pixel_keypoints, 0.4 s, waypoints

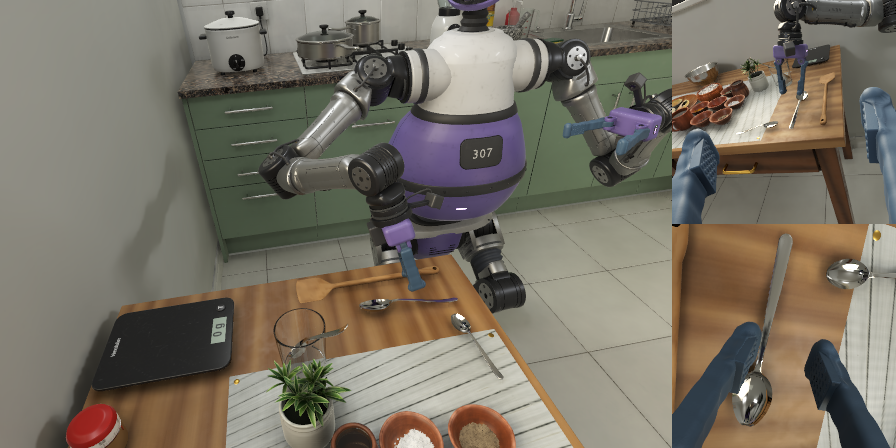R 137 92 733, 35 86 37, 7 37 -92, 34. L 503 -168 790, -91 32 -27, -40 -44 80, 100. Camera 1321, -6 -84 -55

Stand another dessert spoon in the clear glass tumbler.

R560500512572573514580596516
